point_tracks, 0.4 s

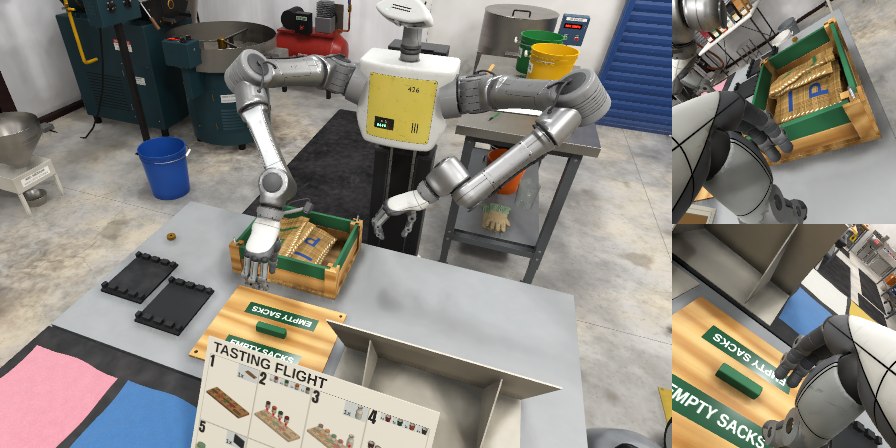R -171 132 1113, -3 82 58, -32 54 -78, 44, tips 14 21 134, 25 81 135, 7 81 136, -12 82 132. L 159 20 1248, -11 80 59, 99 7 9, 50, tips 13 -18 134, 25 -84 135, 7 -83 135, -11 -84 131. Base. Camera 918, 2 -80 -60
0: (264.0, 237.6, 1.043)
1: (272.3, 267.9, 1.138)
2: (261.1, 284.0, 1.088)
3: (0.014, 0.021, 0.134)
4: (0.025, 0.081, 0.135)
5: (0.007, 0.081, 0.136)
6: (-0.012, 0.082, 0.132)
10: (399.9, 194.5, 1.177)
11: (403.8, 231.0, 1.251)
12: (379.3, 229.3, 1.245)
13: (0.013, -0.018, 0.134)
14: (0.025, -0.084, 0.135)
15: (0.007, -0.083, 0.135)
16: (-0.011, -0.084, 0.131)
base: (0.000, 0.000, 0.000)

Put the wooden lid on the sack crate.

0: (263.8, 256.4, 1.010)
1: (272.9, 284.9, 1.106)
2: (261.6, 303.0, 1.057)
3: (0.014, 0.020, 0.134)
4: (0.025, 0.081, 0.136)
5: (0.007, 0.081, 0.135)
10: (399.9, 194.6, 1.177)
11: (403.8, 231.1, 1.251)
12: (379.4, 229.4, 1.245)
13: (0.013, -0.017, 0.134)
